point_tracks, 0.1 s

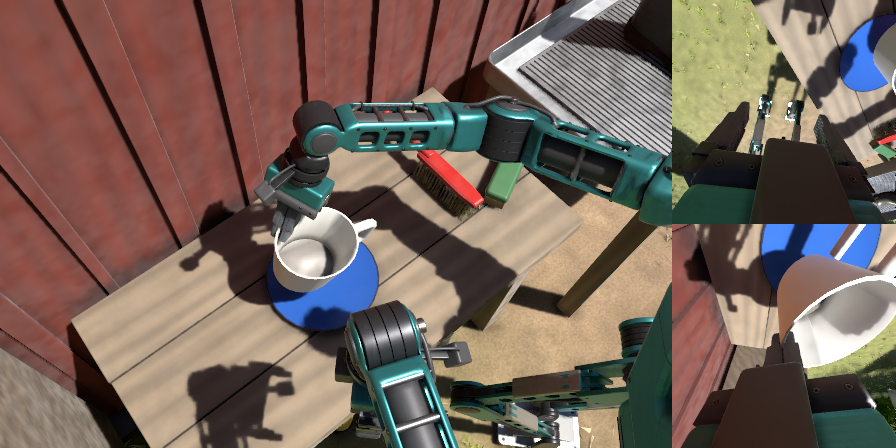R -87 9 983, -29 69 67, 86 49 -12, 6. L 45 212 773, 0 48 87, 11 -87 48, 94. Camera 1050, 0 -48 -87
0: (300.7, 174.2, 0.903)
1: (274.9, 224.7, 0.984)
2: (288.7, 232.6, 0.981)
10: (376.2, 361.8, 0.668)
11: (374.1, 345.3, 0.801)
12: (366.4, 434.5, 0.746)

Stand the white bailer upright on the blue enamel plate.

0: (298.2, 176.4, 0.933)
1: (282.4, 228.9, 1.016)
2: (292.2, 234.5, 1.011)
10: (376.2, 361.9, 0.669)
11: (374.1, 345.4, 0.801)
12: (366.4, 434.6, 0.746)
